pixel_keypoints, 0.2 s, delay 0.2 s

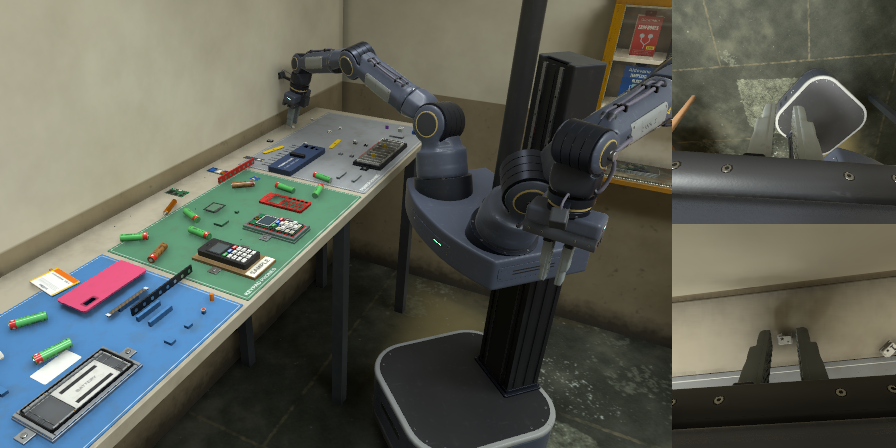R -162 -379 2017, -23 78 58, 49 -43 76, 23. L 355 82 902, -1 87 49, -80 -30 52, 15. Base. Camera 1535, 1 -87 -49

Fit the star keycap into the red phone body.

R462304502452351502459346502 L729477500703567500724578500 B500500500
